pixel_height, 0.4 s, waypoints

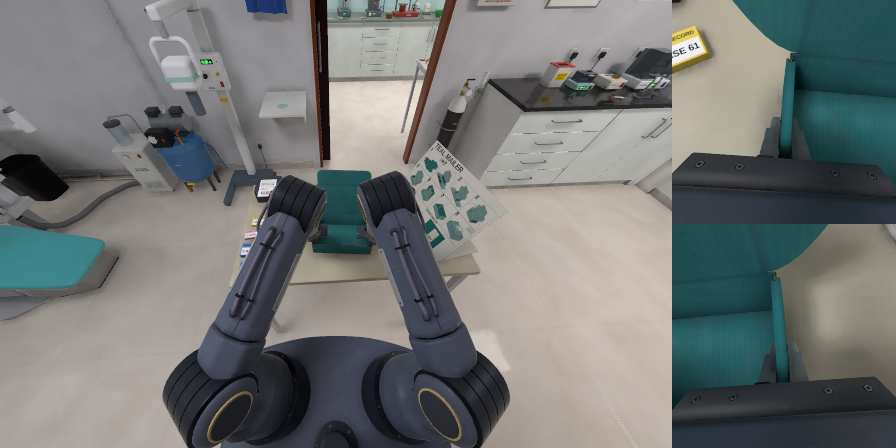R 139 768 554, 3 85 53, 100 0 -5, 9. L -86 765 566, 2 84 54, 100 0 -4, 9. Base. Head 0 52. Camera 792, 0 78 62, 100 0 0

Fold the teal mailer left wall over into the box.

R368236010502500500498 L316233011500500500497 B500500500 E500500
